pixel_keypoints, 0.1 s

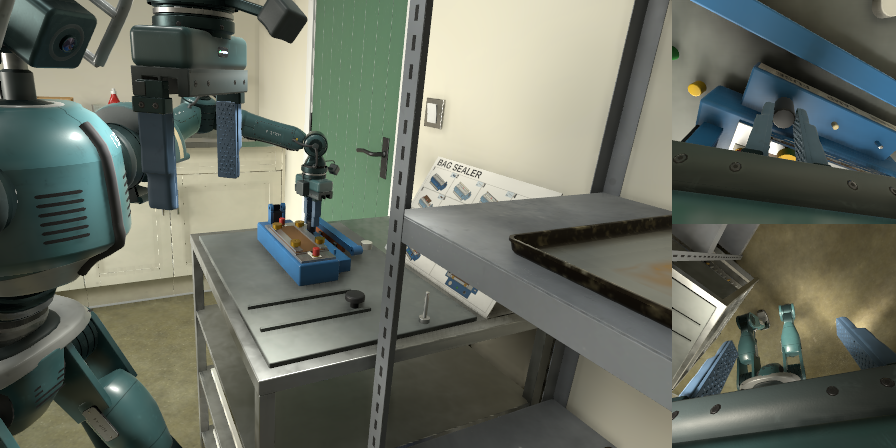R -121 -41 416, -5 95 31, -21 30 -93, 110. L -66 -9 1268, -6 95 31, 61 29 -74, 23. Base. Camera 481, 5 -95 -31

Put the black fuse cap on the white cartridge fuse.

R359214500 L477429501476496505475492495 B500500500
